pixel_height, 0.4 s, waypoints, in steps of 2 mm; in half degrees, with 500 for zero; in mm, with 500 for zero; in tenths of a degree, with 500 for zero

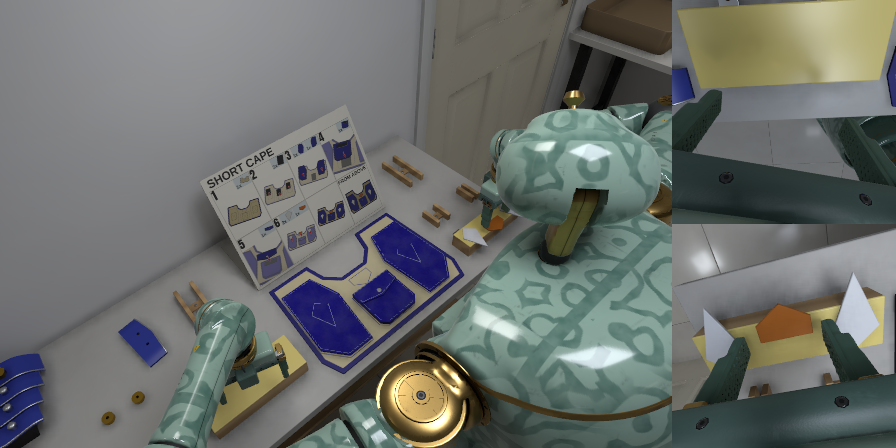R 330 871 798, 0 100 0, -78 0 -63, 68. L -217 831 367, 1 100 -1, 92 0 39, 110. Base. Camera 1746, -6 74 67, 100 8 0

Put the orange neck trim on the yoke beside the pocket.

R493219427501499500500 L252383457 B500500500
